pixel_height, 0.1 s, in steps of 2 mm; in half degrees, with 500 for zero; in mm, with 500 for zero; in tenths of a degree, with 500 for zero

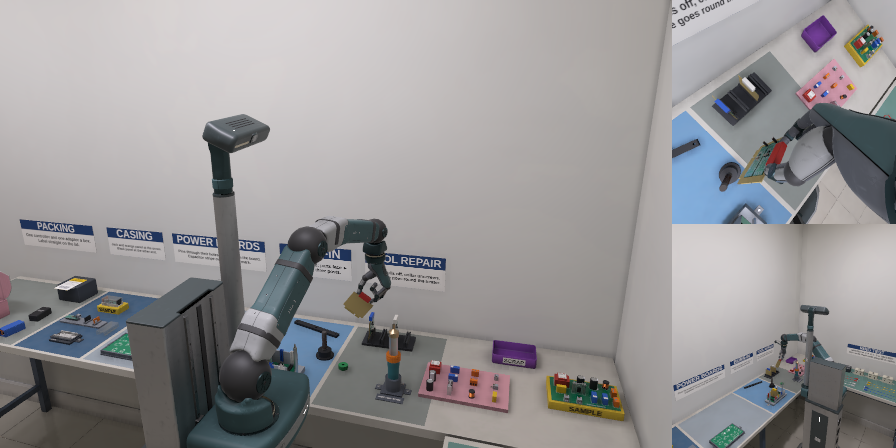R 83 724 1541, -57 81 17, 79 59 -16, 22, tips 15 21 124, 15 70 125, 7 45 63. Base. Camera 969, -1 29 96, 100 3 0

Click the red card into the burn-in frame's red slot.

R362298123487535507485t501518496i503483496m500500500 B500500500
